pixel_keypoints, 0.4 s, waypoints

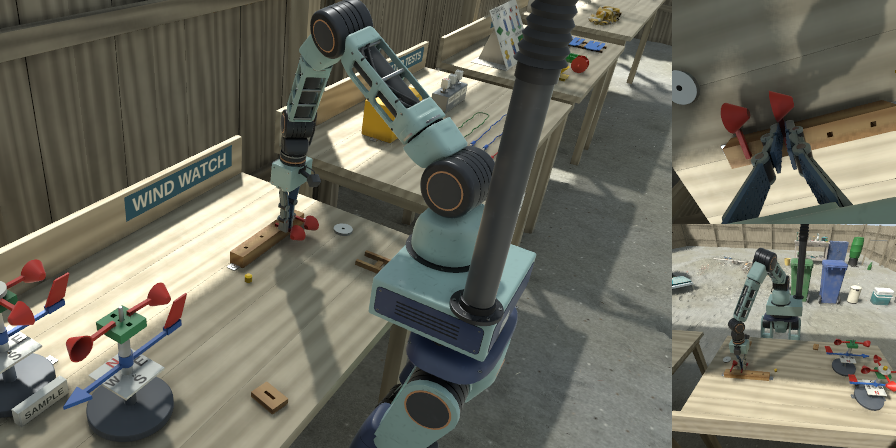R -129 -3 1654, -13 83 54, -51 41 -76, 7. Base. Camera 919, 9 -85 -52

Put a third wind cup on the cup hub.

R454434498451492496447496500 B500500500
